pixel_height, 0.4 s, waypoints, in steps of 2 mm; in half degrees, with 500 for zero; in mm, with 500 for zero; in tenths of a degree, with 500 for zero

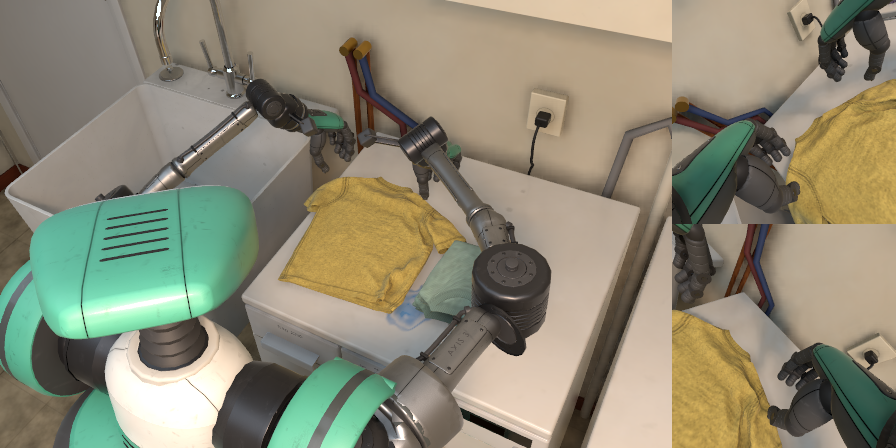R 99 876 948, 1 100 1, 32 -1 95, 36, tips 15 21 124, 21 72 125, 4 72 126, -13 72 121, -28 74 109. L -80 870 1028, 8 100 -5, -79 3 -61, 36, tips 15 -22 124, 21 -72 125, 4 -72 125, -13 -73 122, -28 -74 109. Base. Camera 1831, -6 71 70, 100 9 0

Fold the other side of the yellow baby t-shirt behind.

R444195494500479500501t500500500i500500500m500500500r500500500l500500500 L307193503509546508501t500500500i500500500m500500500r500500500l500501500 B500500500
